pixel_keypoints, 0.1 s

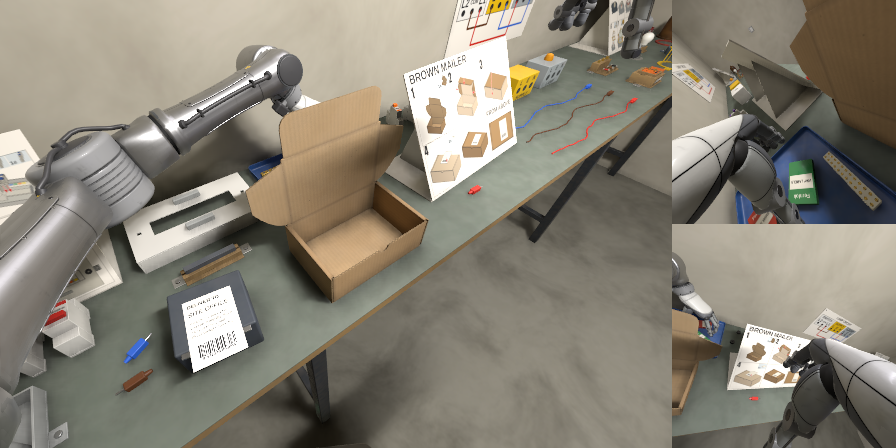R 329 -248 386, 0 69 73, -9 -72 68, 104, tips 9 -10 133, 25 112 135, 7 113 135, -11 113 131. L -36 -176 738, 0 69 72, -91 30 -28, 104, tips 9 10 133, 25 -112 135, 6 -113 135, -11 -113 131. Base. Camera 510, 0 -69 -73

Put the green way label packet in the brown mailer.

R827085500 L487336539465410542511397529 B500500500
